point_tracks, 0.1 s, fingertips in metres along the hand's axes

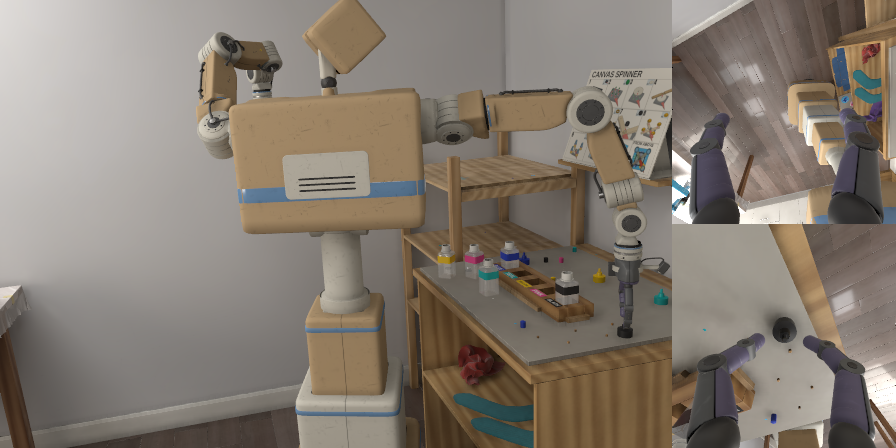R 680 218 1449, 8 97 24, -31 26 -92, 45, tips 0 -31 146, 0 31 147. L -215 -240 1952, 8 97 24, 99 -4 -16, 126, tips 0 75 146, 0 -74 147. Base. Camera 679, -8 -97 -24
0: (626.3, 267.2, 1.420)
1: (622.8, 310.4, 1.479)
2: (626.0, 321.2, 1.419)
3 thumb: (0.000, -0.031, 0.146)
4 index: (0.000, 0.031, 0.147)
10: (262.9, 109.0, 1.922)
11: (289.5, 146.0, 1.940)
12: (244.8, 148.7, 1.963)
13 thumb: (0.000, 0.075, 0.146)
14 index: (0.000, -0.074, 0.147)
base: (0.000, 0.000, 0.000)

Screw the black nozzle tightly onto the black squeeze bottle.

0: (626.2, 275.0, 1.424)
1: (622.7, 317.6, 1.483)
2: (626.0, 328.8, 1.424)
10: (262.9, 109.0, 1.923)
11: (289.5, 146.0, 1.940)
12: (244.8, 148.7, 1.963)
